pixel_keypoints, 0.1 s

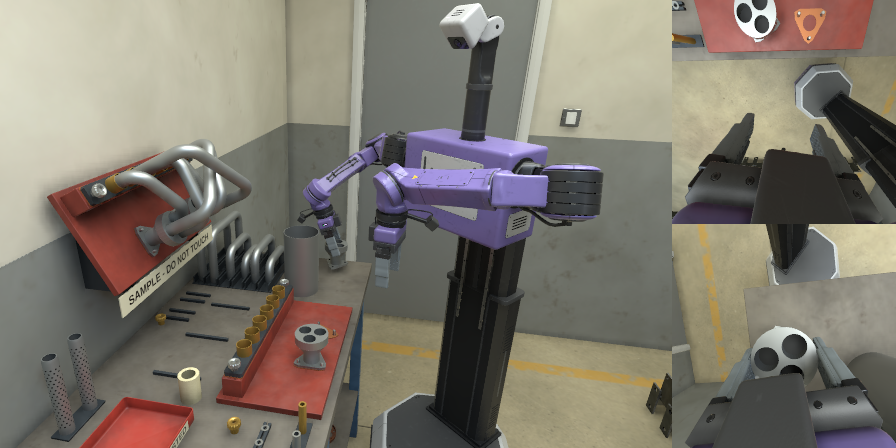R 2 82 1560, 32 90 31, -10 36 -93, 80. L 118 112 1023, -2 93 36, 38 -33 86, 81. Base. Camera 1523, 2 -93 -36

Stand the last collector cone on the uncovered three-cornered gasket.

R484467476497507474494522480 L554499499
